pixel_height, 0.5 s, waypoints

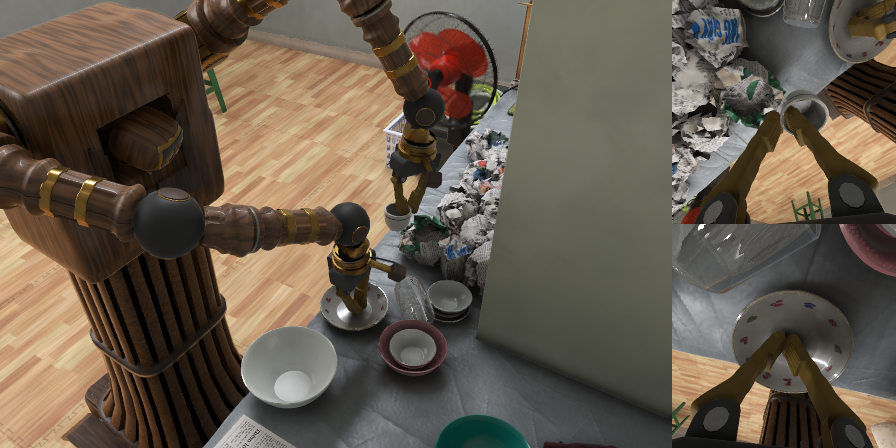R 8 811 767, 6 99 8, -58 10 -81, 0. L 113 695 914, -10 99 -3, -86 -10 -51, 4. Camera 829, -2 63 78, 100 4 0

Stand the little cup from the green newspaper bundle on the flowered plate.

R344276119500500500540 L407206134500500500496
